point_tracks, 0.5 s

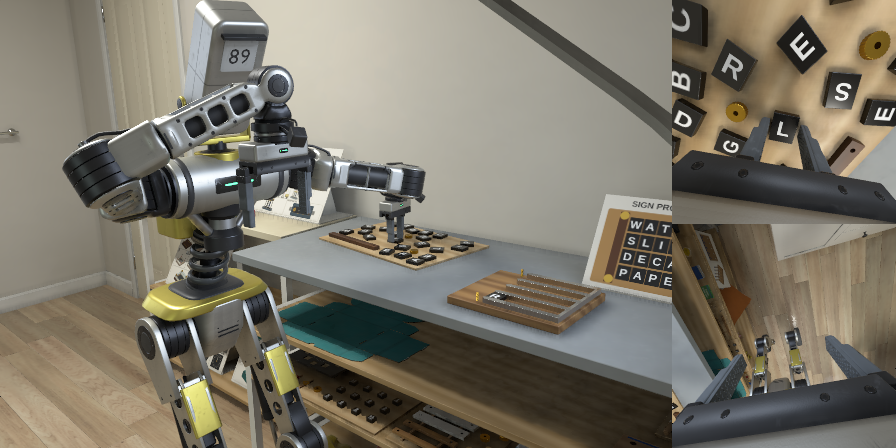R -97 -18 969, 4 97 24, -70 20 -68, 110. L 191 40 1853, 4 97 24, -64 21 -74, 40. Base. Camera 519, -4 -97 -24
0: (272.5, 140.4, 0.940)
1: (305.6, 205.3, 1.013)
2: (245.8, 219.5, 0.924)
10: (394.2, 199.0, 1.824)
11: (389.2, 237.7, 1.831)
12: (399.8, 233.5, 1.875)
base: (0.000, 0.000, 0.000)

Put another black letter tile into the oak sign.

0: (272.3, 140.4, 0.940)
1: (305.4, 205.3, 1.013)
2: (245.5, 219.5, 0.924)
10: (394.0, 200.4, 1.826)
11: (390.5, 238.5, 1.837)
12: (398.4, 235.4, 1.870)
